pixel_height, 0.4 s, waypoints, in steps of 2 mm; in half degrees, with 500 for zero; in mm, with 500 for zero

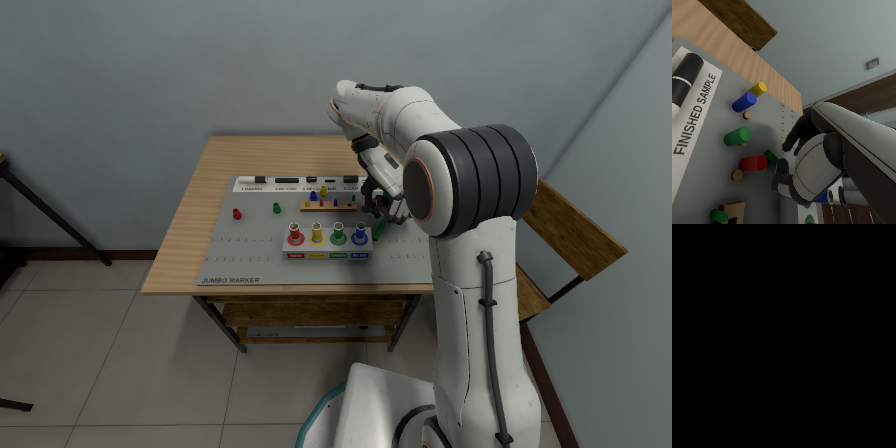R 120 575 478, -15 94 -30, 89 0 -45, 5, tips 24 48 155, 25 86 157, 9 62 105, -14 57 94, -30 55 85. Camera 1435, 0 78 63, 100 0 0

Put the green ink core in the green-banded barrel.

R380227415500501501499t500500500i500499500m500500499r500500499l500500500
